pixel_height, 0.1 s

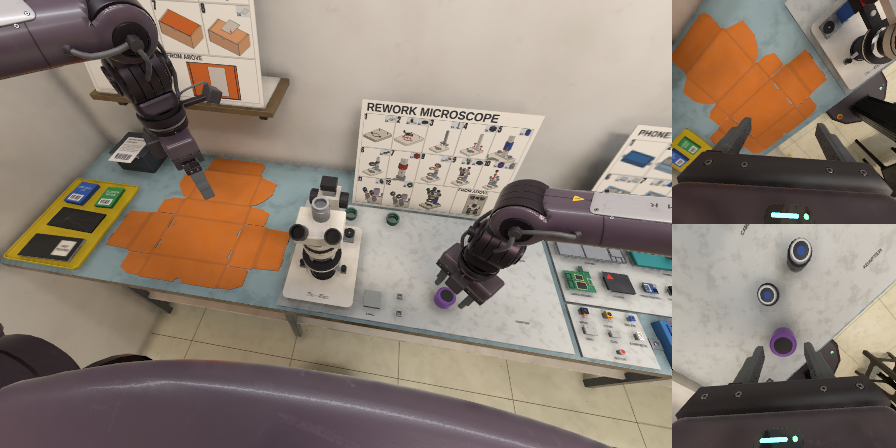R 258 595 231, 0 100 -1, 59 0 -81, 56. L -278 407 399, 0 100 0, 57 0 -82, 92. Base. Camera 671, 0 82 57, 100 0 0

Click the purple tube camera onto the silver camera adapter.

R450290076 L198176264 B500500500
